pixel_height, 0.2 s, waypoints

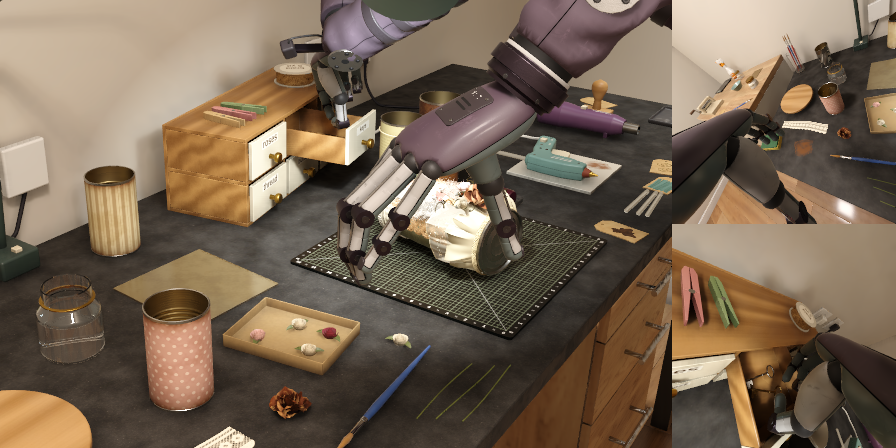R 7 469 1363, 13 99 7, -28 -3 96, 7, tips 16 25 121, 16 58 121, 7 35 79, -8 32 70, -22 32 62. L 90 343 678, 0 100 0, 98 0 18, 114, tips 15 24 137, 21 -109 141, 4 -109 141, -13 -110 136, -28 -111 118. Camera 583, 1 42 91, 100 -2 0

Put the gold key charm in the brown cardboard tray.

R333148074500500500501t500500500i500501501m500500501r499500501l500500501 L436252239
